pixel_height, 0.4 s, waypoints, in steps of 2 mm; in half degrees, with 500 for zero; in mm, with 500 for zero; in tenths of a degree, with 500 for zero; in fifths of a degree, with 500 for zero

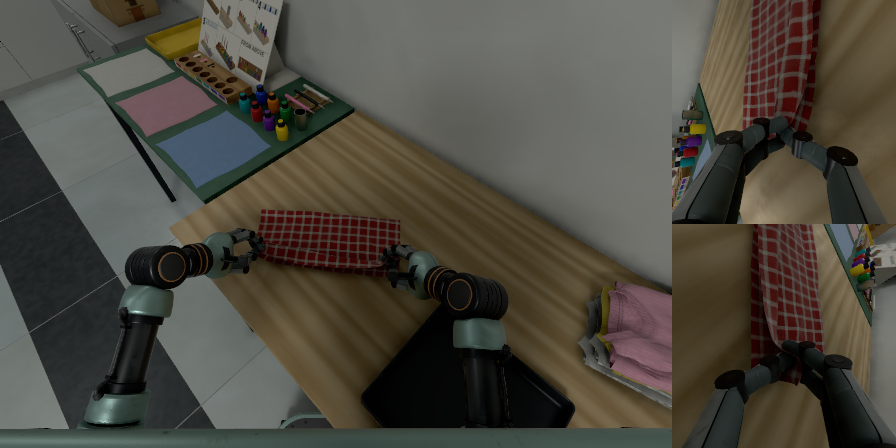R 118 619 342, -41 66 63, 9 -66 75, 0, tips 0 0 141, 12 6 147, -12 4 145. L -181 618 376, 45 69 57, -9 67 -74, 0, tips 0 4 143, 12 -4 145, -12 -5 145. Base. Head 0 54. Camera 1457, 0 81 58, 100 0 0

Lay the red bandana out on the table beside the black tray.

R387265410t500516490i500480489m500483490 L256251411t500480488i500515492m500517492 B500500500 E500500
